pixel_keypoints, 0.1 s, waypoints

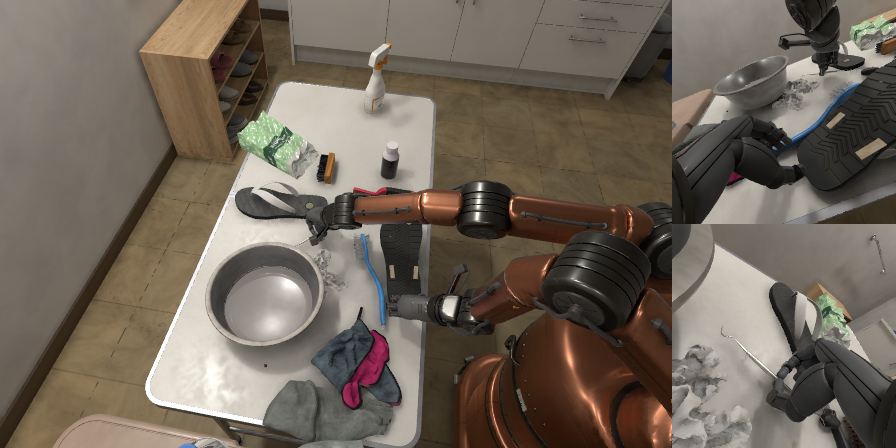R -58 29 1155, -9 64 76, -56 -66 49, 0, tips 15 27 90, 17 40 91, 5 38 54, -8 36 48. L 162 181 987, -1 15 99, 100 0 1, 30, tips 13 -18 104, 18 -60 105, 4 -61 105, -10 -61 102. Camera 947, 1 -61 -79

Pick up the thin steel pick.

R482466494482515495478507494t500502500i501495497m500500500r500500500 L578615501577614500558614500t500500500i500500500m500500500r500500500
